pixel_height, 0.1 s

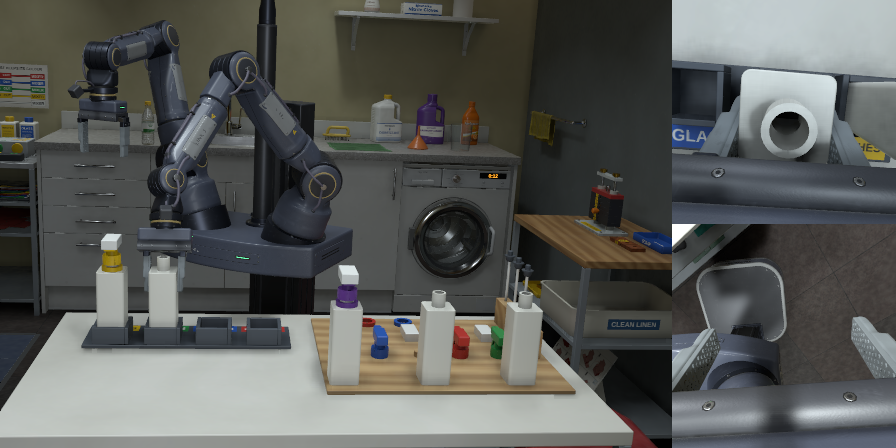R -553 279 1951, 0 100 0, -91 0 41, 110. L -336 512 1610, 4 93 -35, -99 0 -10, 56. Base. Camera 635, 1 22 98, 100 -5 0

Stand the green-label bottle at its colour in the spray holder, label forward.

R103149356 L163285124500500500515 B500500500
